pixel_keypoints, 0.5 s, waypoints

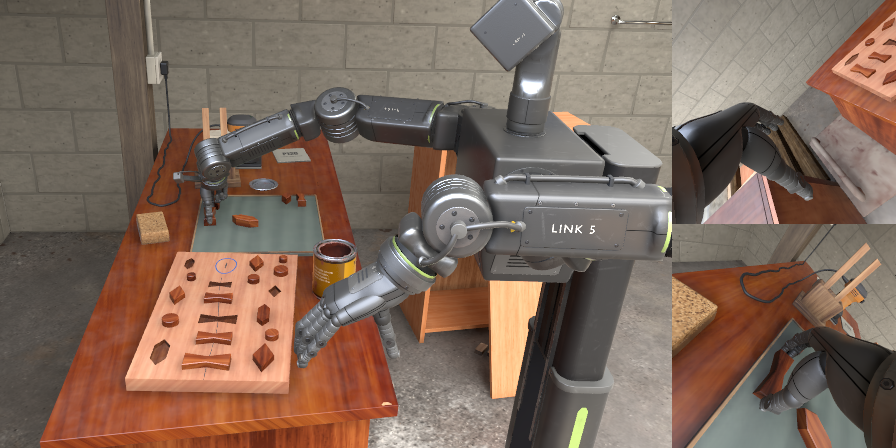R -309 -29 1597, -4 90 44, -19 -44 88, 65, tips 13 0 104, 20 79 106, 5 78 105, -8 34 55, -18 33 50. L 14 140 732, -4 90 44, 100 3 3, 81, tips 13 10 103, 18 -89 104, 3 -90 105, -11 -90 102, -24 -88 86. Base. Camera 720, 4 -90 -44

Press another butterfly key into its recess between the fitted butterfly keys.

R371395482373473487373456479t500513501i500495501m500494500r500500496l501500496 L517546500556687500467684500 B500500500
